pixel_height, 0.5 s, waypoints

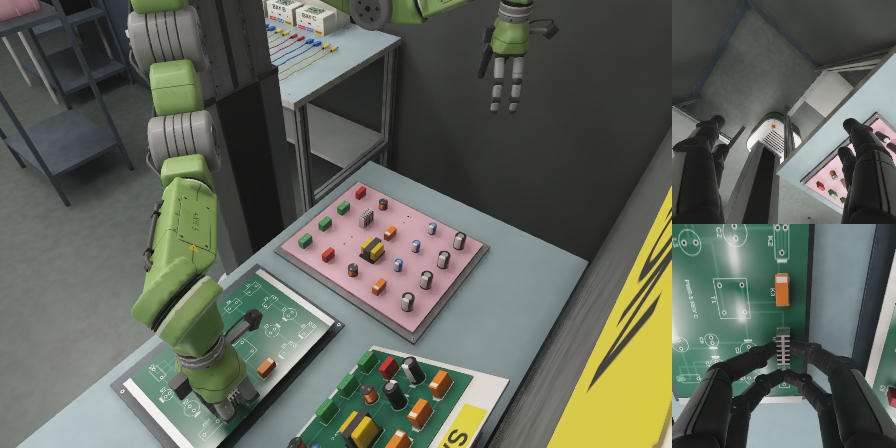R -183 647 279, 0 100 0, 77 0 -63, 9, tips 18 -13 146, 18 12 146, -18 5 146, -18 -6 146. L 328 490 880, 0 100 0, -5 0 -100, 126, tips 18 74 147, 18 -74 147, -18 -74 147, -18 74 147. Base. Camera 682, -2 71 70, 100 3 0

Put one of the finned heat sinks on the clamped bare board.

R227399033500500500514t500491500i500508500m500512500r500489500 L495088192 B500500500
